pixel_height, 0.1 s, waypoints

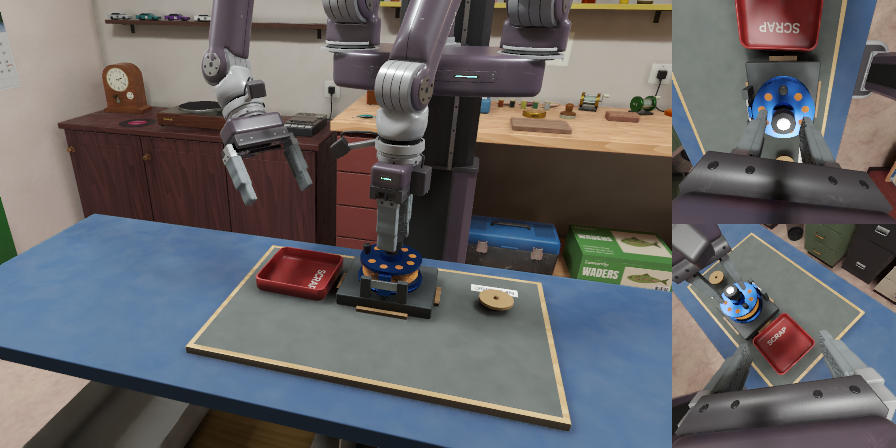R -91 275 725, 41 77 -50, -78 1 -62, 94. L 92 328 667, 0 100 0, 45 0 90, 46. Base. Camera 441, 0 42 91, 100 -1 0

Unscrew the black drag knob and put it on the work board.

R277187167500500500500 L392236110499500499500
